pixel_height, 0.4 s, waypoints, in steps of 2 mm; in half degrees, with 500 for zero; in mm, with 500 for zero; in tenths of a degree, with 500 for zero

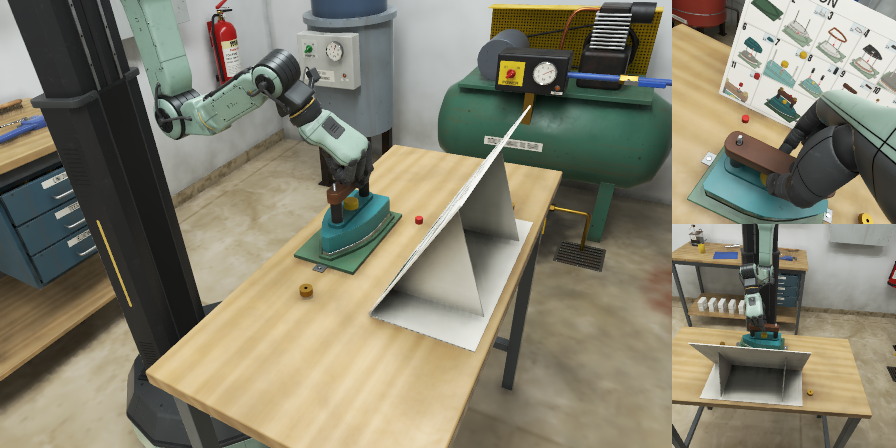R -5 473 915, 2 96 29, 86 13 -50, 14, tips 20 33 148, 20 79 150, 8 54 76, -14 51 68. Base. Camera 1433, -4 54 84, 100 7 0

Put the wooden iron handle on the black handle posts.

R348178480500500501510t500493500i499507500m500498508r500498507 B500500500
